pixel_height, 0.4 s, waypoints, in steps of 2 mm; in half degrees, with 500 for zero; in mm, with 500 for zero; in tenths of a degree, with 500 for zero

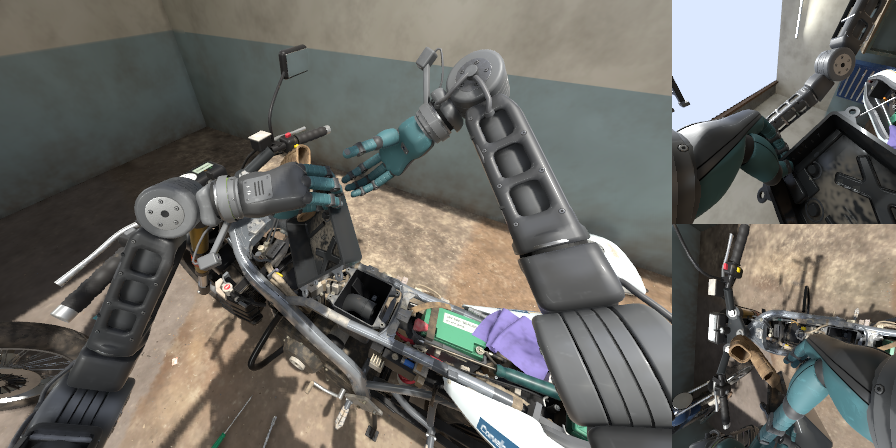R 24 249 395, -90 25 -35, 3 86 52, 96, tips 15 -9 124, 21 102 126, 4 103 125, -12 104 122. L -7 265 322, 71 50 49, -68 67 29, 0, tips 17 -41 122, 22 -54 124, 5 -53 123, -12 -51 120. Base. Camera 1423, 0 70 72, 100 0 0

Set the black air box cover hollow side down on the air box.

R347153603486505517500t500500500i500502500m500500500r500500500 L312157632534513472500t502477488i498516492m500502499r500500500 B500500500
